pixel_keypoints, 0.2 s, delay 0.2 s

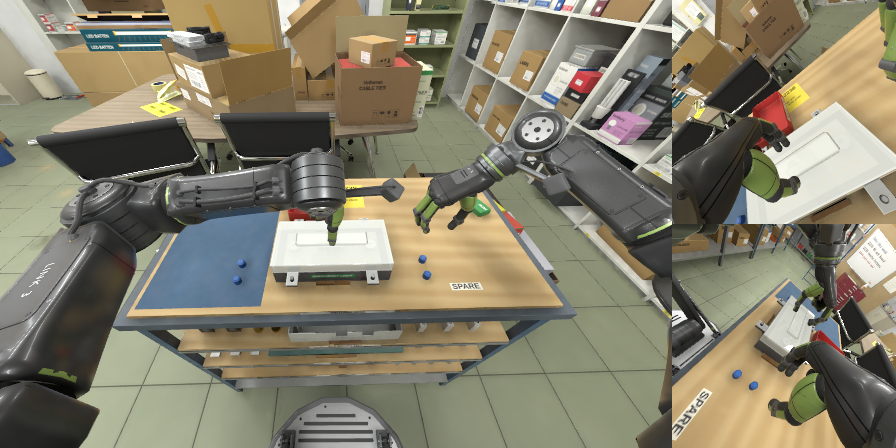R 222 2 514, 0 69 72, -100 2 -3, 42, tips 15 18 124, 24 75 125, 7 76 125, -10 41 66, -21 40 59. L -8 11 513, 0 70 72, 2 72 -70, 46, tips 15 -16 124, 24 -77 125, 6 -77 126, -10 -40 66, -21 -39 60. Base. Head 0 46. Camera 497, 0 -69 -72

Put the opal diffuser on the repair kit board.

R621431499613499499588501499t500500500i500500500m500500500r500500500l500500500 L494441509495525507495492507t500500500m500500500r500500500l500500500 B500500500
